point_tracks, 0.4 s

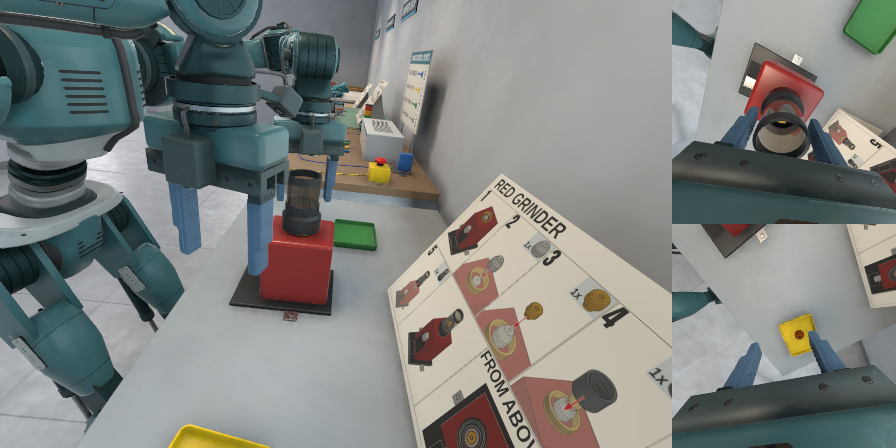R -109 24 331, -10 90 43, 93 23 -27, 66. L -54 -53 584, -11 90 43, 97 0 23, 69. Base. Camera 408, 11 -90 -43
0: (215.7, 120.2, 0.279)
1: (185.6, 237.3, 0.342)
2: (261.4, 259.8, 0.319)
10: (308.5, 119.6, 0.533)
11: (329.0, 192.6, 0.595)
12: (276.7, 191.4, 0.574)
base: (0.000, 0.000, 0.000)

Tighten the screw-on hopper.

0: (215.7, 120.3, 0.279)
1: (185.6, 237.3, 0.343)
2: (261.4, 259.8, 0.319)
10: (308.6, 119.5, 0.533)
11: (315.8, 185.5, 0.621)
12: (288.6, 199.3, 0.547)
